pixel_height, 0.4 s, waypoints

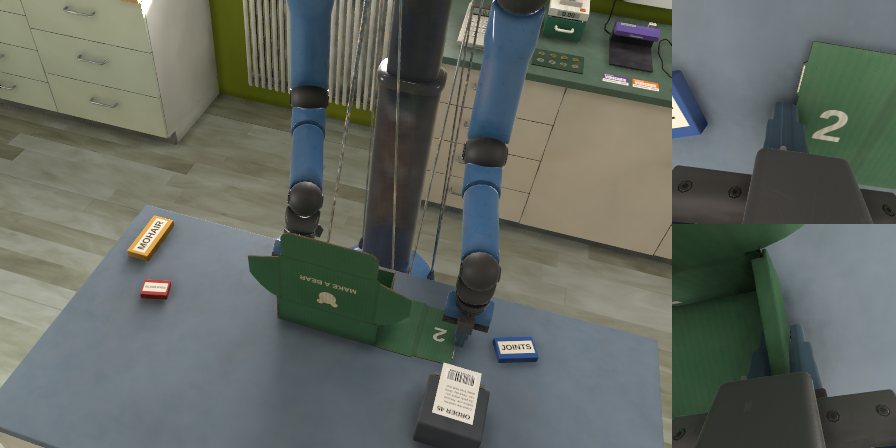R -65 1106 882, -15 88 -45, -95 0 31, 13. L 314 1120 776, 1 100 0, -95 1 30, 0. Base. Camera 1133, 3 71 71, 100 -4 0

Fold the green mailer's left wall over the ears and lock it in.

R286295017497500500494 L457327043501500501501 B500500499
